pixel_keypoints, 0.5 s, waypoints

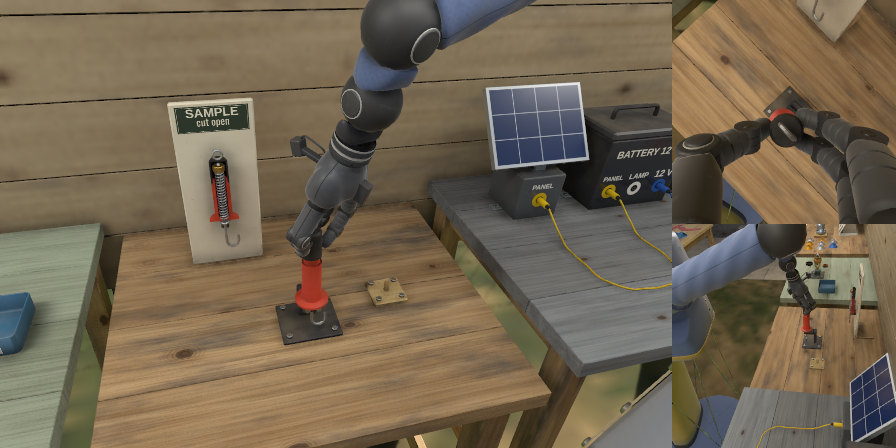R -37 23 786, -31 67 68, 54 -46 70, 23, tips 0 -24 176, 15 22 178, -15 22 178. Base. Camera 678, 3 -83 -56

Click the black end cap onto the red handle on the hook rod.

R499442502471529508481516495t500520492i500486495m500484494 B500500500
